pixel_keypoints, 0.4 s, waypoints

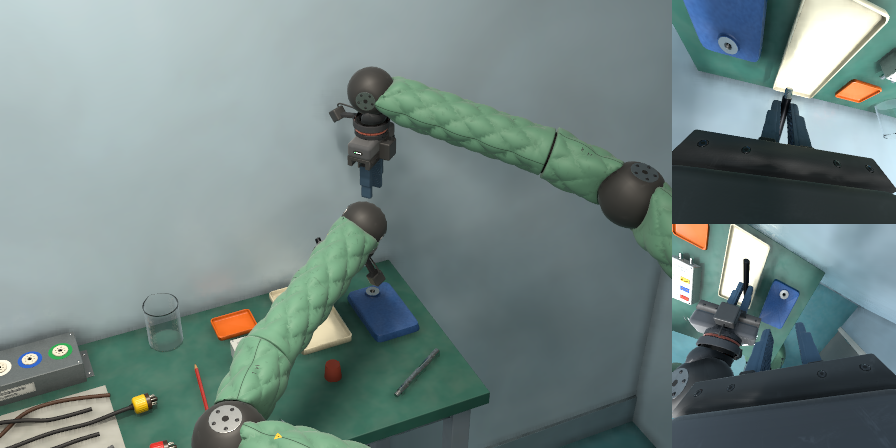R 70 -73 1954, 3 82 58, 47 -52 71, 32. L -9 88 2007, -28 41 87, -88 25 -40, 11. Camera 1364, -2 -81 -58

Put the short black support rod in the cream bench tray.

R534363500 L480518514474585503482581500
